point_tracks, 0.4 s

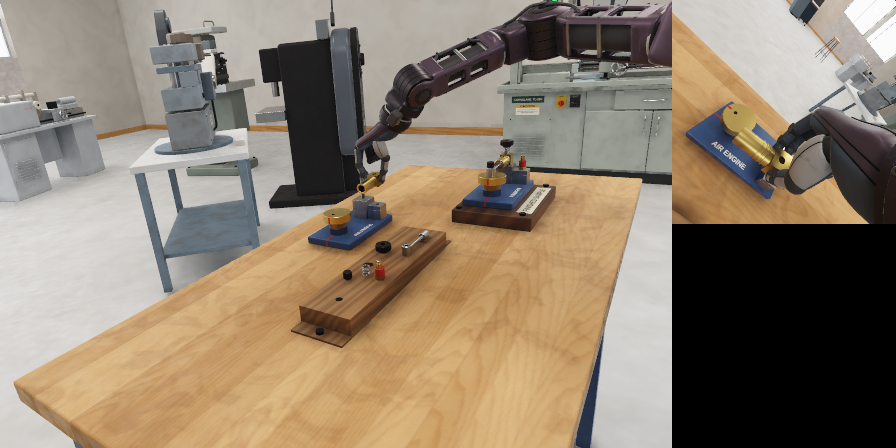R 76 -98 979, 11 93 34, -84 -10 53, 18, tips 12 19 104, 20 50 106, 5 50 105, -8 34 49, -18 34 44. Camera 379, -10 -93 -35
0: (367.0, 117.4, 0.938)
1: (380.0, 176.2, 0.969)
2: (363.7, 175.4, 0.989)
3: (0.012, 0.019, 0.104)
4: (0.020, 0.050, 0.106)
5: (0.005, 0.050, 0.105)
6: (-0.008, 0.034, 0.049)
7: (-0.018, 0.034, 0.044)

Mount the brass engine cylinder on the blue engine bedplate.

0: (354.0, 108.0, 0.984)
1: (363.4, 164.3, 1.020)
2: (354.1, 163.7, 1.033)
3: (0.015, 0.045, 0.095)
4: (0.018, 0.036, 0.100)
5: (0.005, 0.039, 0.099)
6: (-0.008, 0.035, 0.047)
7: (-0.018, 0.035, 0.043)
